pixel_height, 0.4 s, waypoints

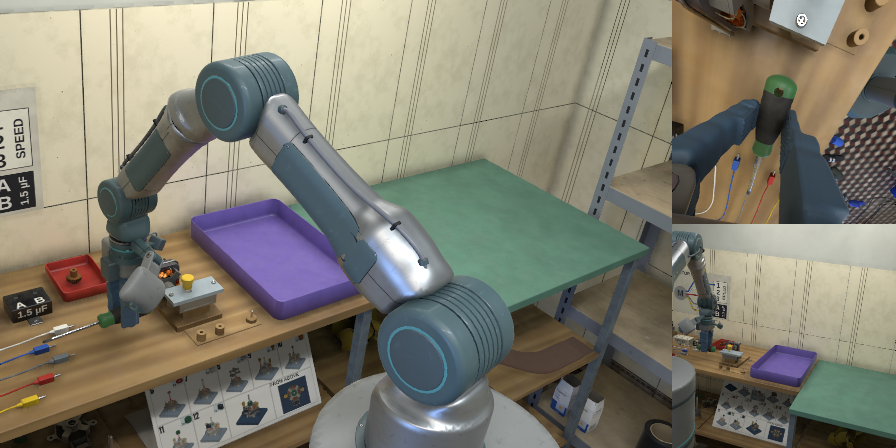R -275 872 1138, 0 100 -3, 65 -2 -76, 31. Camera 930, 6 48 87, 99 -12 0

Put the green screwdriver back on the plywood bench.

R121307058503397495469
